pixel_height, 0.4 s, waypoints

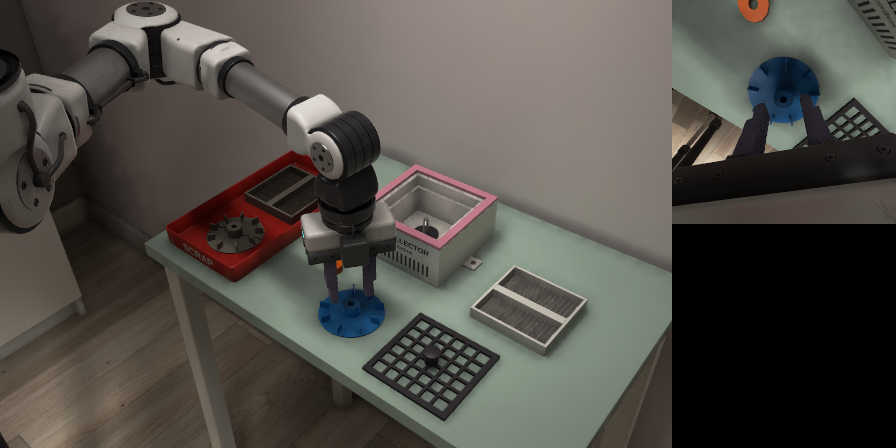R -11 628 673, 0 100 1, 98 0 20, 36. Base. Camera 674, -3 61 79, 100 5 0

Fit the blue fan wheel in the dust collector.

R350303017 B500500500
